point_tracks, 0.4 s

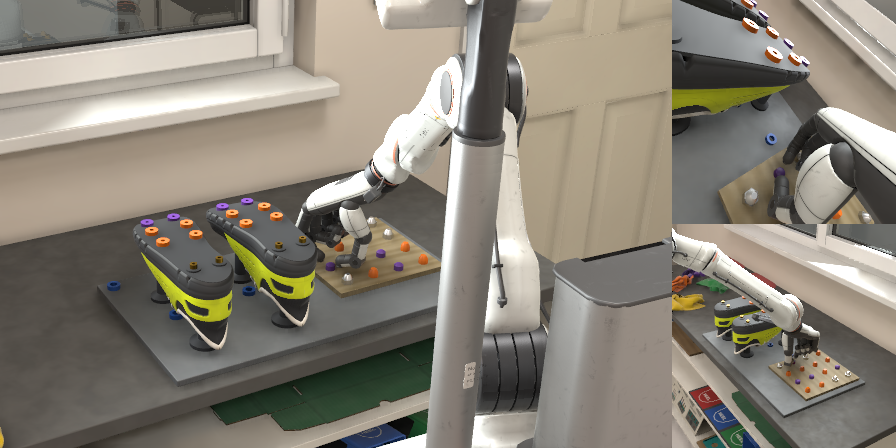R -9 73 2028, -4 90 44, -88 -24 42, 10, tips 24 44 154, 25 89 156, 9 62 105, -14 57 93, -30 55 84. Base. Camera 981, 4 -90 -44
0: (332.3, 203.2, 1.976)
1: (337.0, 265.4, 2.022)
2: (322.7, 261.2, 2.035)
3: (0.024, 0.044, 0.154)
4: (0.025, 0.089, 0.156)
5: (0.009, 0.062, 0.105)
6: (-0.014, 0.057, 0.093)
7: (-0.030, 0.055, 0.084)
base: (0.000, 0.000, 0.000)

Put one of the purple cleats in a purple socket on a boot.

0: (332.0, 206.4, 1.978)
1: (335.1, 267.9, 2.026)
2: (323.9, 264.6, 2.036)
3: (0.024, 0.048, 0.154)
4: (0.025, 0.085, 0.157)
5: (0.009, 0.062, 0.106)
7: (-0.029, 0.056, 0.084)
